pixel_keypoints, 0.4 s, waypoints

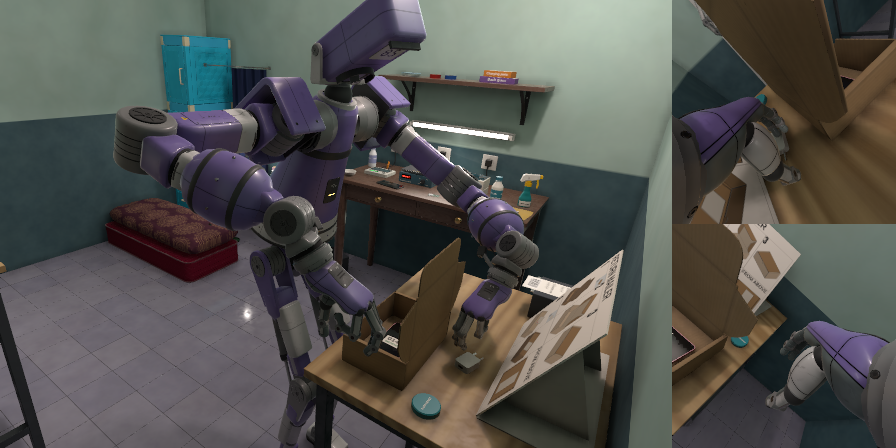R 19 189 701, -5 93 37, 90 20 -38, 68, tips 15 5 125, 24 88 126, 6 88 125, -10 40 66. L 309 256 959, -3 92 39, 77 -22 60, 62, tips 15 -8 125, 24 -85 125, 6 -85 125, -10 -40 66. Base. Camera 1429, 5 -93 -38

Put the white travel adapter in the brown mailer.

R515573500486654501535680499t500500500i500500500m500500500r500499500 L639622455643680458617702457t500500500i500500500m501500500r500500500 B500500500
